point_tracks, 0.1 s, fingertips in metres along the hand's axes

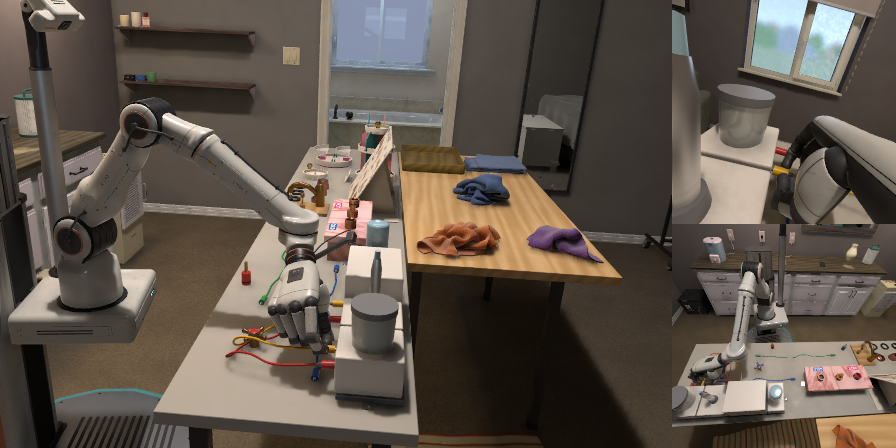R -21 257 1149, 29 96 -1, -24 6 -97, 0, tips 24 52 154, 26 80 156, 9 64 89, -14 61 79, -32 60 72. Base. Camera 672, 4 -94 -34
0: (307.0, 294.6, 1.150)
1: (325.8, 351.2, 1.158)
2: (323.2, 354.1, 1.139)
3 thumb: (0.024, 0.052, 0.154)
4 index: (0.026, 0.080, 0.156)
5 middle: (0.009, 0.064, 0.089)
6 ring: (-0.014, 0.061, 0.079)
7 little: (-0.032, 0.060, 0.072)
base: (0.000, 0.000, 0.000)

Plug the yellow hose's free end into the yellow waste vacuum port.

0: (310.4, 294.0, 1.150)
1: (329.1, 350.7, 1.158)
2: (326.4, 353.6, 1.139)
3 thumb: (0.027, 0.067, 0.146)
4 index: (0.029, 0.066, 0.149)
6 ring: (-0.014, 0.062, 0.079)
7 little: (-0.031, 0.060, 0.072)
